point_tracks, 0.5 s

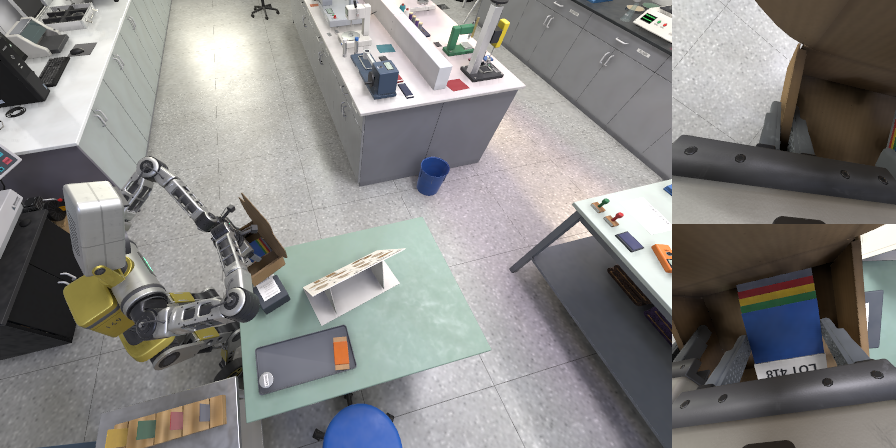R -345 112 1171, 22 39 90, 65 63 -43, 85. L -419 41 1280, 38 24 89, 65 61 -44, 9. Base. Camera 1241, -1 -55 -83
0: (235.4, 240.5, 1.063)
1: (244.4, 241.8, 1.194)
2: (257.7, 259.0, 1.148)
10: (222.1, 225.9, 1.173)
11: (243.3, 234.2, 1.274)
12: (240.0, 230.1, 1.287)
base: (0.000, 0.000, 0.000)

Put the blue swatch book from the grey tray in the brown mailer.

0: (242.5, 248.0, 1.120)
1: (250.7, 248.7, 1.249)
2: (262.9, 264.4, 1.207)
10: (222.0, 225.9, 1.173)
11: (242.8, 233.6, 1.275)
12: (240.5, 230.8, 1.284)
